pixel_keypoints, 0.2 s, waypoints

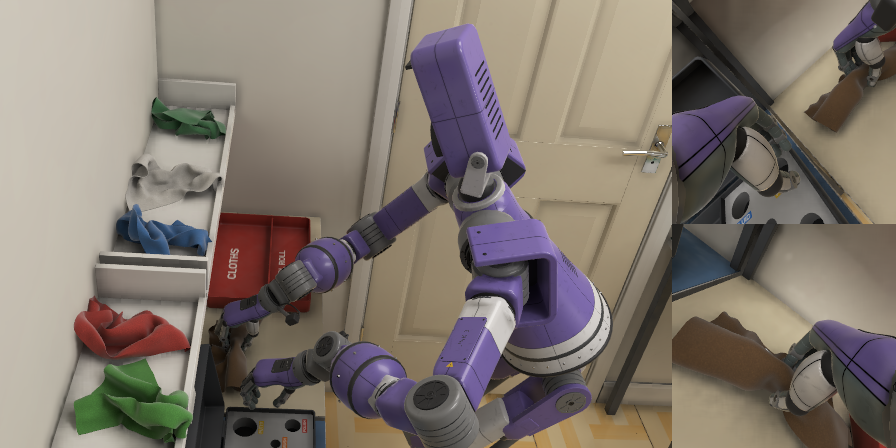R -225 272 1769, -20 79 58, -98 -13 -17, 17, tips 15 30 125, 21 61 126, 4 61 126, -13 61 122. L -138 347 1575, -23 77 60, 95 31 -4, 27, tips 15 -26 124, 21 -68 125, 4 -68 125, -13 -68 122. Base. Camera 1305, 9 -80 -59

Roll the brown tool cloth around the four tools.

R407615495407674495394673496t500506499i500501499m500501500r500501500 L441698500443764500418751500t500500500i500500500m500500500r500500500 B500501500
